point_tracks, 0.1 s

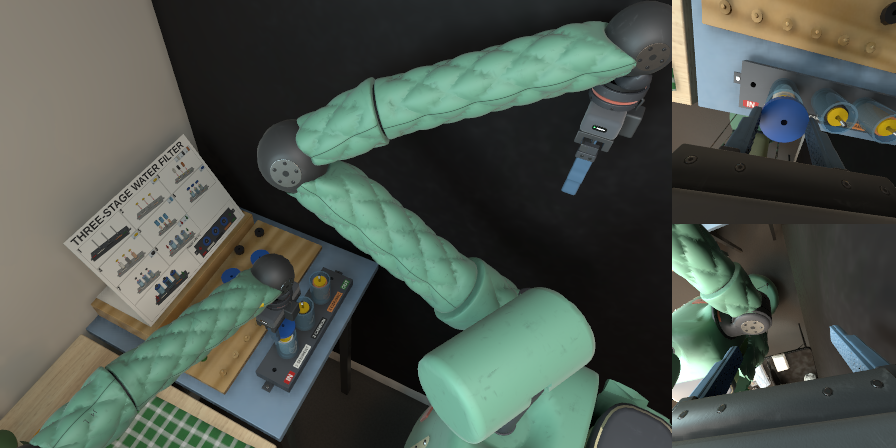R 386 -97 770, 2 64 77, 51 -66 54, 110. L -125 237 1141, 2 64 77, 47 -69 56, 54. Base. Camera 2059, -2 -64 -77
0: (611.0, 97.5, 0.678)
1: (569.1, 187.0, 0.734)
2: (589.1, 137.8, 0.805)
10: (276.0, 297.5, 1.048)
11: (289.8, 311.7, 1.161)
12: (273.1, 337.2, 1.120)
base: (0.000, 0.000, 0.000)

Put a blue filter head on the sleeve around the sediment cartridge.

0: (611.2, 97.5, 0.678)
1: (569.2, 186.9, 0.735)
2: (589.2, 137.8, 0.805)
10: (276.4, 298.8, 1.052)
11: (289.7, 313.3, 1.164)
12: (273.8, 337.7, 1.124)
